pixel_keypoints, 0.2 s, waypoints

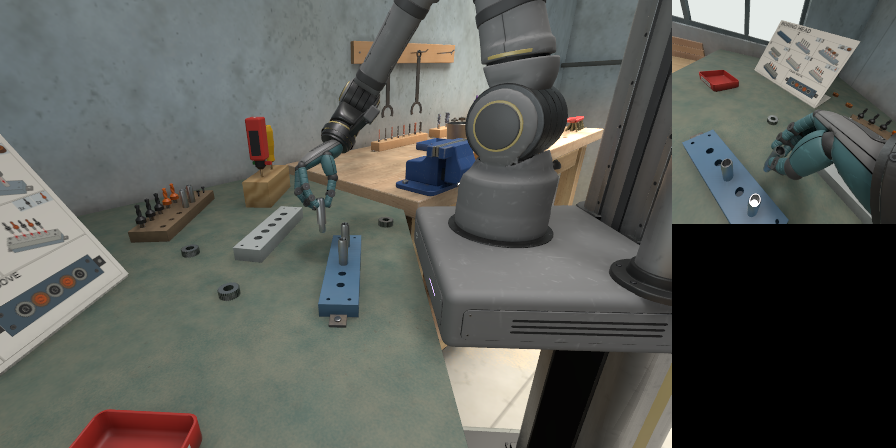R -28 -38 586, 15 98 -10, -97 13 -20, 9, tips 12 27 104, 21 48 105, 5 49 105. Base. Camera 1167, -4 -92 -39

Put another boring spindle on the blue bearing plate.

R488393479510490485500493482t501507498i499496499m500498499 B501500500
